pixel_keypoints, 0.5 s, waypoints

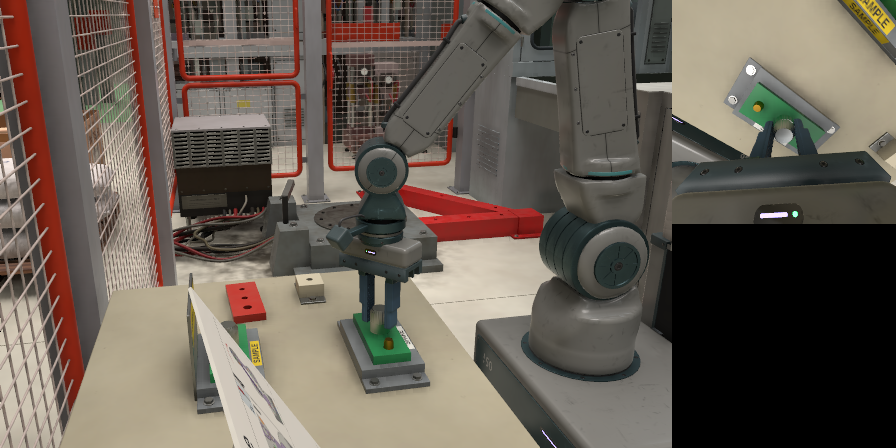R 63 134 917, 1 95 31, -80 -18 57, 28. Base. Camera 483, -1 -95 -32

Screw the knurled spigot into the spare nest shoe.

R542519502548647485535619518 B500500499
